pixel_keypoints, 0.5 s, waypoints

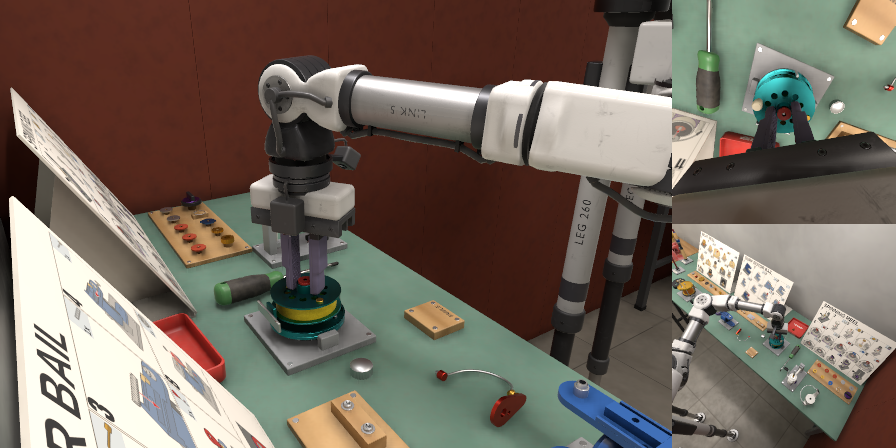R -37 67 629, 1 92 38, 91 15 -39, 21. Base. Camera 377, -2 -92 -38

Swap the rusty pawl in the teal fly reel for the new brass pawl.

R466452506458587503481595509 B500500500
